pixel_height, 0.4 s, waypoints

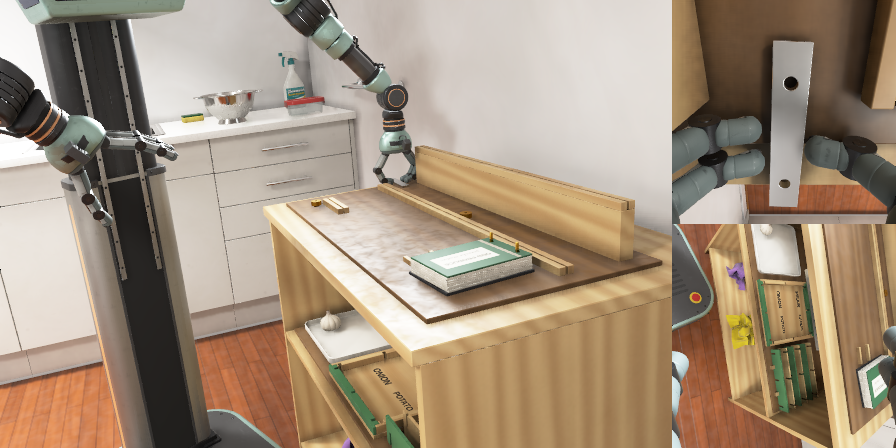R -336 180 948, 48 70 53, 76 -64 15, 126, tips 0 -75 146, 12 74 147, -12 74 147. L 133 381 1646, 0 100 0, -96 0 -28, 24, tips 0 21 129, 12 -21 130, -12 -19 131. Base. Camera 390, -3 28 96, 100 10 0

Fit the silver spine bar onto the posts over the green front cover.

R134183210500500500500 L397183008500500500489t500496500i500508500m500506500 B500500500
